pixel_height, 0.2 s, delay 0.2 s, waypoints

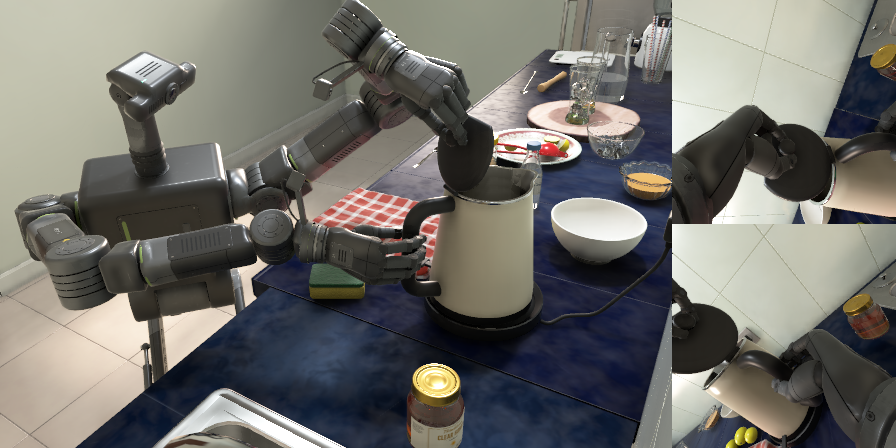R 97 482 784, 89 14 44, 45 0 -89, 17, tips 15 28 124, 21 59 126, 4 61 125, -13 62 121, -28 58 109. L 160 323 809, 57 82 5, -44 25 87, 8, tips 16 -29 124, 16 -58 125, 6 -45 63, -10 -42 56, -22 -42 51. Camera 654, -3 50 87, 100 5 0

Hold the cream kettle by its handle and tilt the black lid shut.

R412238173501499500485t501518494i500491497m500497498r500499500l500498500 L478138319494494525492t500484495i502516494m500500500r500501501l501500500
